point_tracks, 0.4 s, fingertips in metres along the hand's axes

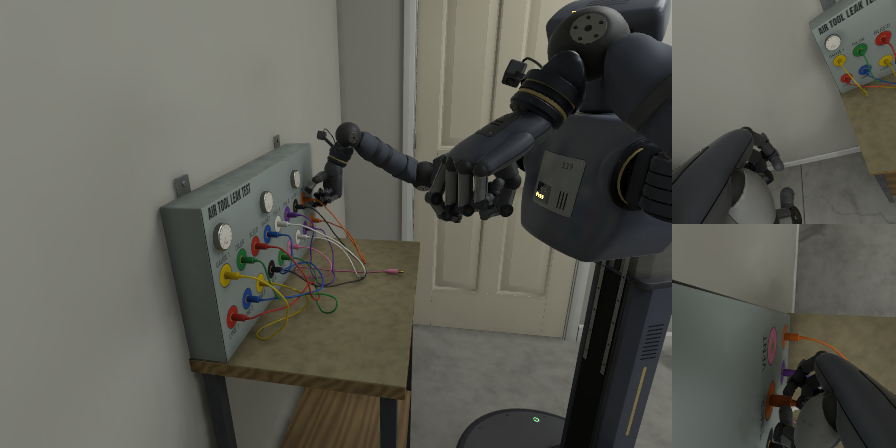R -84 -66 1179, -72 64 -28, 29 63 72, 0, tips 15 37 105, 18 61 108, 6 43 69, -10 41 60, -22 40 54. L 164 0 494, 4 94 35, 99 -9 12, 11, tips 18 -28 106, 17 -66 108, 6 -43 74, -10 -40 66, -22 -39 59. Base. Camera 1369, -5 -94 -35
0: (335.5, 175.0, 1.212)
1: (304.6, 197.8, 1.171)
2: (307.0, 202.5, 1.186)
3 thumb: (0.015, 0.037, 0.105)
4 index: (0.018, 0.061, 0.108)
5 middle: (0.006, 0.043, 0.069)
6 ring: (-0.010, 0.041, 0.060)
7 little: (-0.022, 0.040, 0.054)
10: (478.5, 122.3, 0.452)
11: (482.6, 222.2, 0.496)
12: (458.2, 224.6, 0.492)
13 thumb: (0.018, -0.028, 0.106)
14 index: (0.017, -0.066, 0.108)
15 middle: (0.006, -0.043, 0.074)
16 ring: (-0.010, -0.040, 0.066)
17 little: (-0.022, -0.039, 0.059)
base: (0.000, 0.000, 0.000)

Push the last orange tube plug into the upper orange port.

0: (345.6, 168.8, 1.219)
1: (316.9, 191.1, 1.167)
2: (320.1, 198.7, 1.192)
3 thumb: (0.018, 0.028, 0.106)
4 index: (0.017, 0.067, 0.107)
5 middle: (0.006, 0.044, 0.073)
6 ring: (-0.010, 0.040, 0.067)
7 little: (-0.021, 0.039, 0.059)
10: (478.7, 122.7, 0.451)
11: (482.7, 222.7, 0.496)
12: (458.4, 225.0, 0.492)
13 thumb: (0.018, -0.029, 0.106)
14 index: (0.017, -0.065, 0.107)
15 middle: (0.006, -0.044, 0.074)
16 ring: (-0.010, -0.040, 0.067)
17 little: (-0.021, -0.040, 0.058)
